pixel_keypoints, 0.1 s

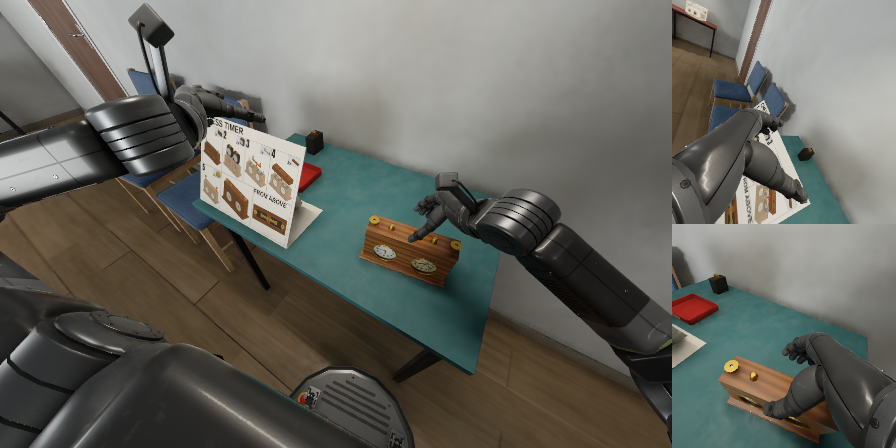R 188 -3 519, -43 42 80, 39 -71 59, 79, tips 15 0 125, 21 94 126, 4 94 126, -12 94 121, -28 95 107. L -189 -221 429, 51 -32 79, 81 48 -33, 96, tips 15 12 123, 21 -106 124, 4 -106 125, -13 -107 122, -28 -104 102. Base. Camera 1346, -3 -65 -76

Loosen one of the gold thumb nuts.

R625456499576522495583473503t500499500i500501500m500500500r500500500l500500500 L332314506421349513383318512 B500500500
